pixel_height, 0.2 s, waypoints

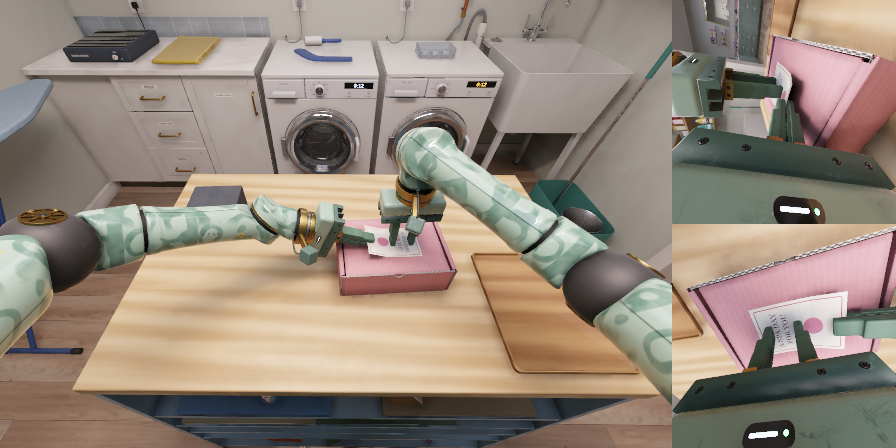R 137 466 391, 0 100 1, -100 0 -5, 28. L 65 463 388, 94 35 7, -35 94 -2, 0. Base. Head 0 47. Camera 554, 0 73 68, 100 0 0

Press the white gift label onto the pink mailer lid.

R401239085500500499501 L367237094500500499515 B500500500
